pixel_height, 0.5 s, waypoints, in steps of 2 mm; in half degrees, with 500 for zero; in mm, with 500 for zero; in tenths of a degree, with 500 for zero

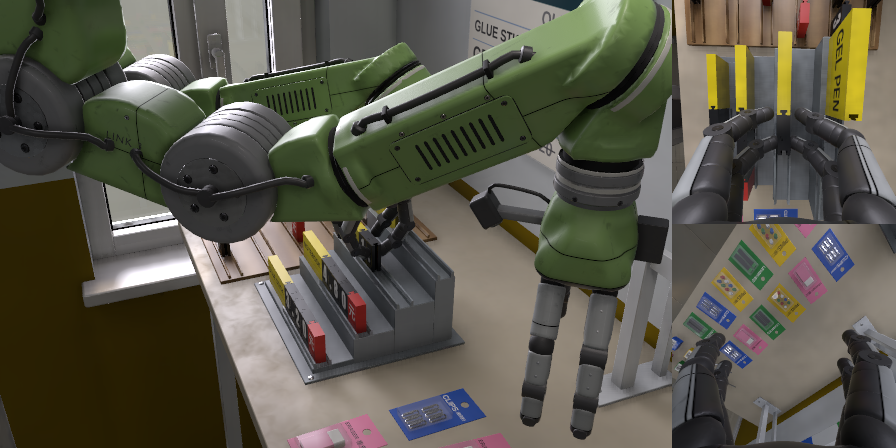R 185 378 480, 0 100 0, 39 0 92, 126, tips 18 -74 147, 18 74 147, -18 74 147, -18 -74 147. L 34 481 873, -10 96 27, 94 0 34, 22, tips 19 19 147, 18 -19 146, -18 -12 144, -18 12 145. Base. Camera 1429, -1 46 89, 100 2 0

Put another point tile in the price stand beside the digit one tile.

R568355526m500500500 L368239474500500500506t500503500i500497500m500498500r500503500 B500500500
